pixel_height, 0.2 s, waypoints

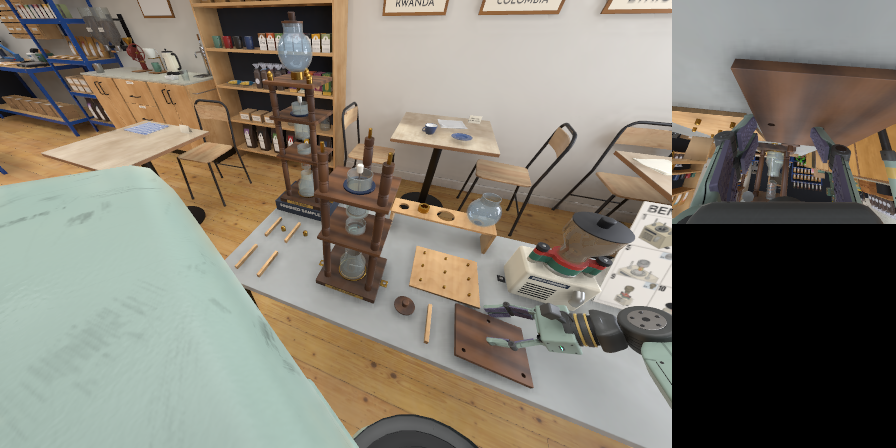R 408 581 256, -66 67 35, -38 10 -92, 68. Base. Head 48 42. Camera 613, 0 67 75, 100 0 0

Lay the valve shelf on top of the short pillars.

R495321049500500500490 B500500500 E499500
